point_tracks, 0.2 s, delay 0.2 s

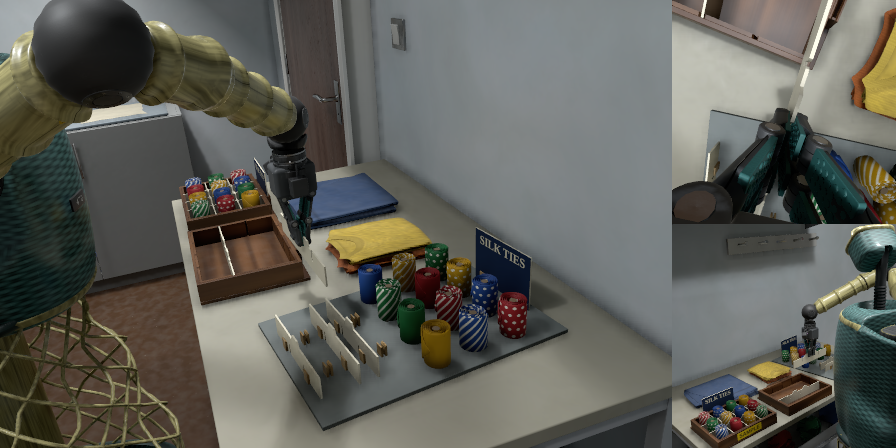R -71 19 1151, 10 91 41, 93 -23 29, 2. Base. Camera 630, -9 -91 -41
0: (291.1, 175.2, 1.102)
1: (293.6, 233.8, 1.148)
2: (304.3, 231.1, 1.154)
base: (0.000, 0.000, 0.000)

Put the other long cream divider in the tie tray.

0: (261.4, 166.1, 1.197)
1: (264.7, 219.8, 1.247)
2: (273.8, 217.8, 1.252)
